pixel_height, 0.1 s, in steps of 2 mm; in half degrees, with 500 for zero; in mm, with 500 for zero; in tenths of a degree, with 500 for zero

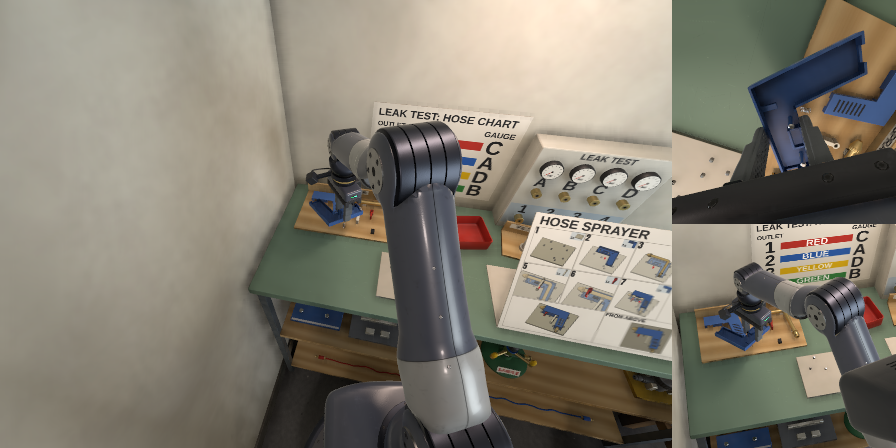R 21 592 582, 0 100 0, -44 0 90, 37. Base. Camera 1527, 0 74 67, 100 0 0

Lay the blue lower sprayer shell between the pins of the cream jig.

R351213472500458499463 B500500500
